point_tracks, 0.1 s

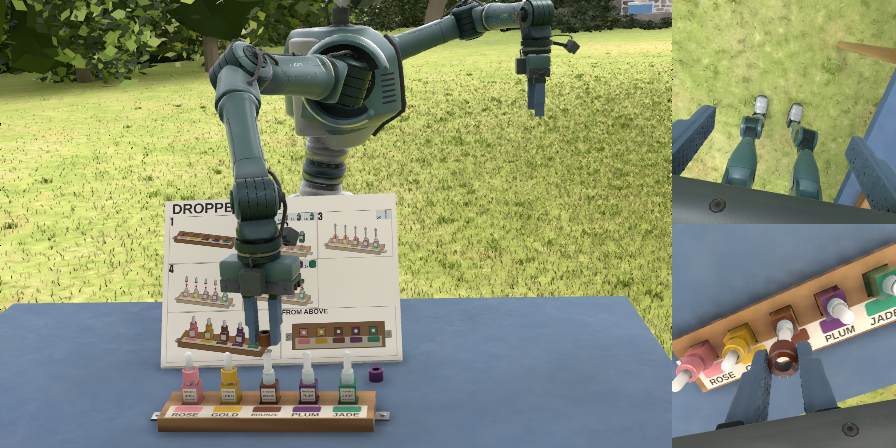R -106 167 1297, 5 97 25, 96 2 -26, 23. L 454 -265 1971, 4 97 25, -8 26 -96, 110. Base. Camera 612, -4 -97 -25
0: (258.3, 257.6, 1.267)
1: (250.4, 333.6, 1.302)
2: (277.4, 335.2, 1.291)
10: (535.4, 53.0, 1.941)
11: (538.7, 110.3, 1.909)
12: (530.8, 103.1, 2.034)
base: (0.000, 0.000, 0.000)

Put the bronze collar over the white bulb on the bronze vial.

0: (258.8, 260.5, 1.267)
1: (253.8, 336.4, 1.302)
2: (275.0, 337.7, 1.293)
10: (535.5, 52.9, 1.941)
11: (538.8, 110.3, 1.909)
12: (530.9, 103.1, 2.034)
